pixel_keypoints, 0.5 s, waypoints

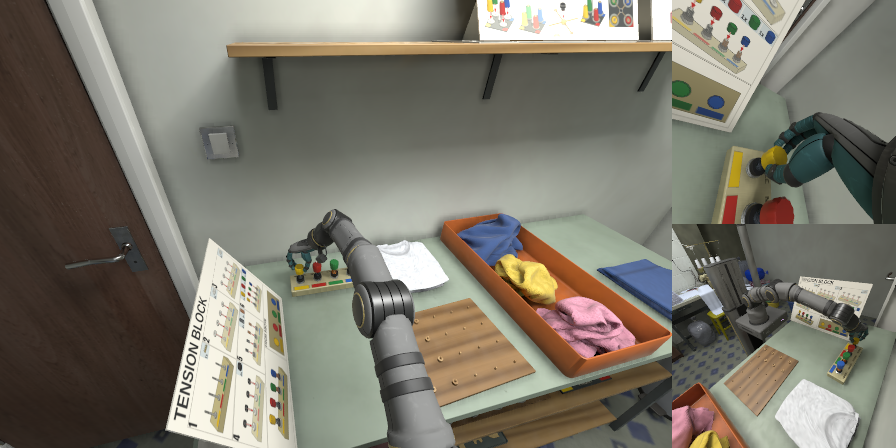R -113 132 863, -7 81 58, -93 -26 25, 23, tips 13 21 104, 20 56 105, 5 57 105. Base. Camera 1482, 0 -83 -56

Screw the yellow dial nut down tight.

R461519496465568496461559504t501512497i499495498m500494498 B500500500
